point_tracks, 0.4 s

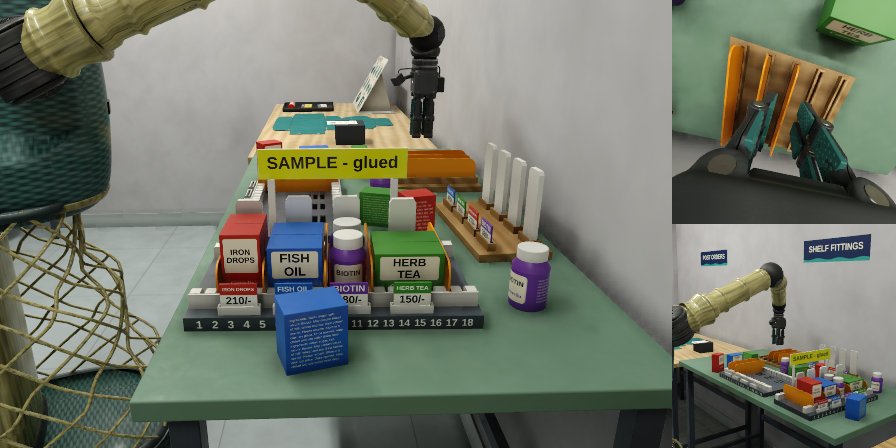R 217 -242 1429, -1 94 34, -1 -34 94, 30. Base. Camera 384, -1 -94 -33
0: (422.9, 79.8, 1.389)
1: (421.7, 129.9, 1.406)
2: (418.7, 126.4, 1.453)
base: (0.000, 0.000, 0.000)

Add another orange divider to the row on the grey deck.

0: (423.8, 86.7, 1.396)
1: (423.1, 136.5, 1.414)
2: (420.1, 132.8, 1.460)
